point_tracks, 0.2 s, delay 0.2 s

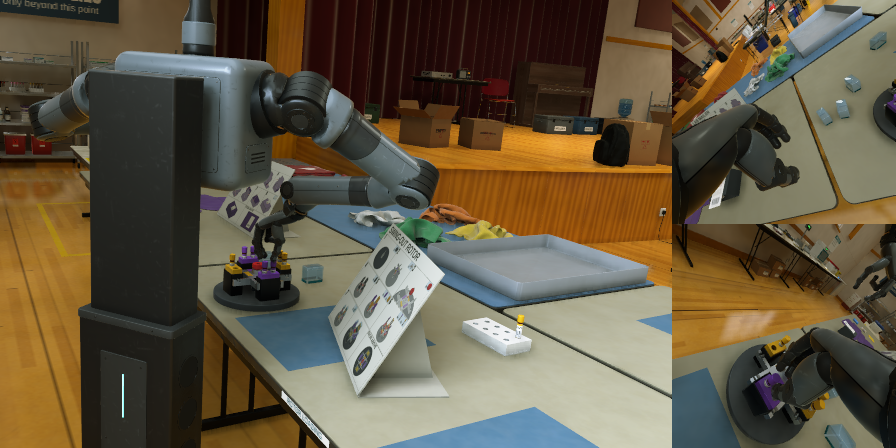R -180 82 1707, -11 97 24, -86 -21 47, 19, tips 17 29 124, 25 64 125, 6 65 125, -13 40 67. L -434 -144 1961, -8 97 22, -75 9 -65, 39, tips 17 -19 124, 26 -74 125, 6 -75 124, -13 -40 66. Base. Camera 1425, 8 -97 -23
0: (270.8, 209.9, 1.679)
1: (272.8, 255.6, 1.698)
2: (260.9, 252.1, 1.716)
3: (0.017, 0.029, 0.124)
4: (0.025, 0.064, 0.125)
5: (0.006, 0.065, 0.125)
6: (-0.013, 0.040, 0.067)
10: (193.3, 136.0, 1.934)
11: (183.5, 176.0, 1.942)
12: (200.9, 175.2, 1.980)
13: (0.017, -0.019, 0.124)
14: (0.026, -0.074, 0.125)
15: (0.006, -0.075, 0.124)
16: (-0.013, -0.040, 0.066)
base: (0.000, 0.000, 0.000)

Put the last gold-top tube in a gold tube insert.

0: (302.2, 202.4, 1.707)
1: (303.5, 247.6, 1.724)
2: (292.5, 243.9, 1.747)
6: (-0.013, 0.041, 0.066)
10: (193.4, 136.0, 1.934)
11: (183.6, 176.0, 1.942)
12: (201.0, 175.2, 1.980)
16: (-0.013, -0.041, 0.065)
